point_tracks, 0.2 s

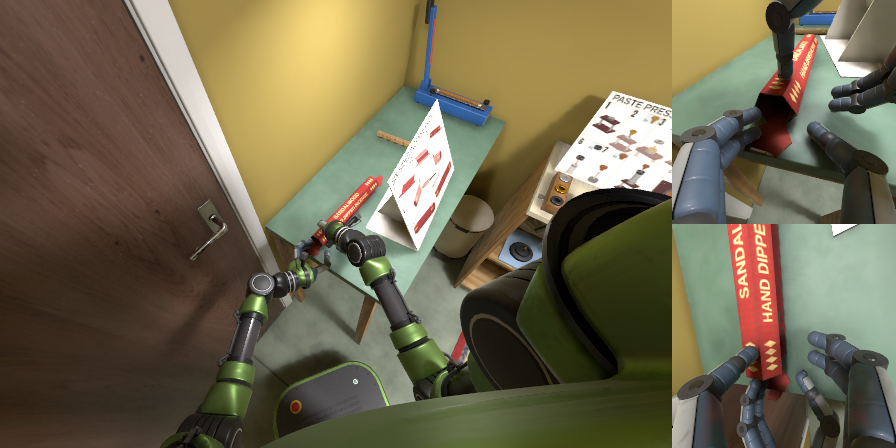R -9 44 916, -14 12 98, 74 68 2, 55, tips 0 -38 146, 12 34 147, -12 34 146. L -63 84 922, 34 -54 77, 91 39 -12, 50, tips 0 34 145, 12 -33 147, -12 -33 147. Base. Head -20 57. Camera 1660, 0 -54 -84
0: (337.6, 233.6, 0.798)
1: (323.6, 228.8, 0.915)
2: (340.6, 244.4, 0.917)
3: (0.000, -0.038, 0.146)
4: (0.012, 0.034, 0.147)
5: (-0.012, 0.034, 0.146)
10: (299.7, 273.8, 0.830)
11: (325.5, 253.3, 0.918)
12: (306.0, 244.5, 0.926)
13: (0.000, 0.034, 0.145)
14: (0.012, -0.033, 0.147)
15: (-0.012, -0.033, 0.147)
base: (0.000, 0.000, 0.000)
head: (-0.351, 0.999)

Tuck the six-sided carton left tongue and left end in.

0: (338.3, 234.6, 0.800)
1: (326.0, 231.5, 0.918)
2: (339.9, 244.2, 0.919)
3: (0.000, -0.034, 0.146)
5: (-0.012, 0.033, 0.146)
10: (299.7, 274.1, 0.832)
11: (325.4, 253.7, 0.921)
12: (306.1, 245.1, 0.930)
head: (-0.352, 0.999)
